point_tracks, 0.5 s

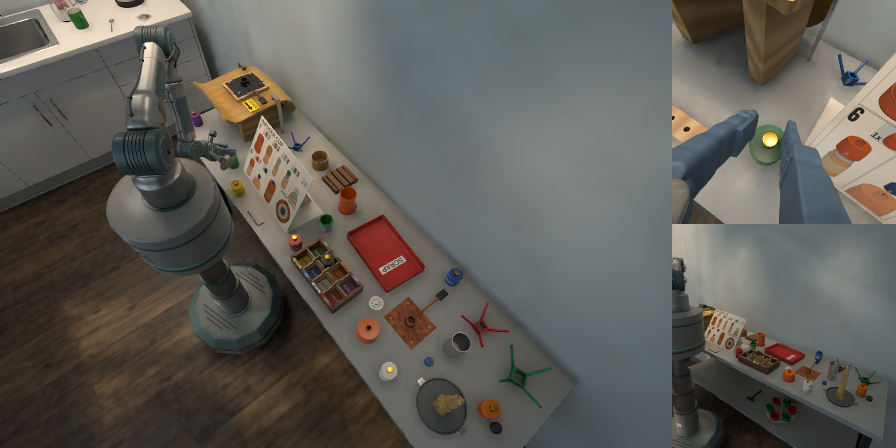R -481 -333 1577, 39 -14 91, 83 48 -28, 33. Base. Camera 2090, 2 -53 -85
0: (212.5, 149.6, 1.467)
1: (226.7, 148.5, 1.584)
2: (235.3, 153.4, 1.569)
base: (0.000, 0.000, 0.000)

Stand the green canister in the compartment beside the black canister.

0: (213.8, 150.2, 1.478)
1: (227.8, 149.1, 1.595)
2: (236.3, 154.0, 1.580)
